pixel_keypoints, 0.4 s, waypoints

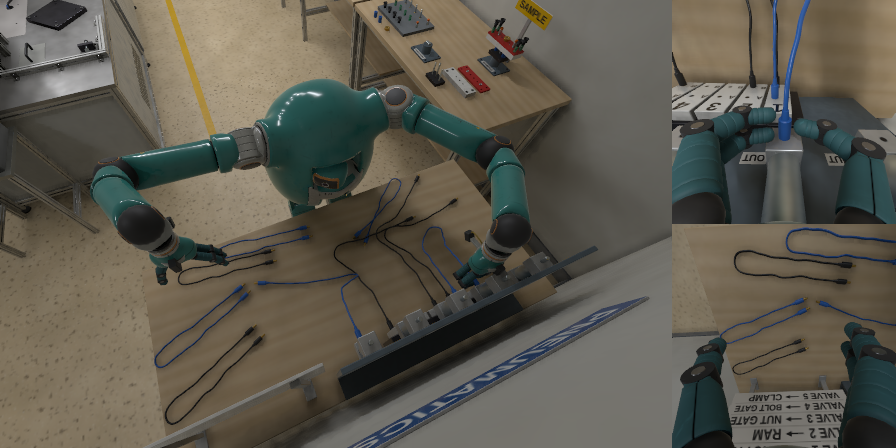R -351 112 747, -2 47 88, 92 -35 20, 126, tips 0 -75 146, 12 74 147, -12 74 147. L 368 148 815, 3 57 82, 93 -33 19, 18, tips 0 19 130, 12 -16 130, -12 -17 130. Base. Camera 974, 2 -47 -88

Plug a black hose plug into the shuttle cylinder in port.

R336537500 L654508497644538501632551495t500504500i500494501m500495500 B500500500
